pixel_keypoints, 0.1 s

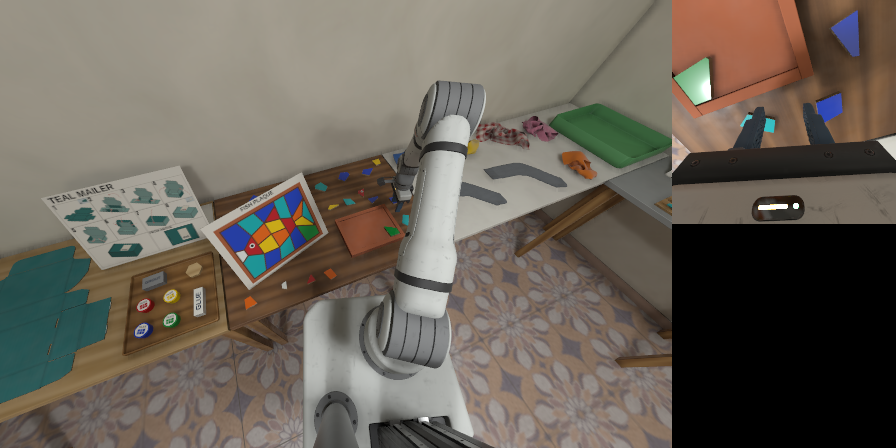R 261 -84 972, 2 56 83, -11 -83 55, 46. Base. Camera 820, 0 -56 -83

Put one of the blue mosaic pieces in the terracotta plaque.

R565430535562467533557450531 B500500500
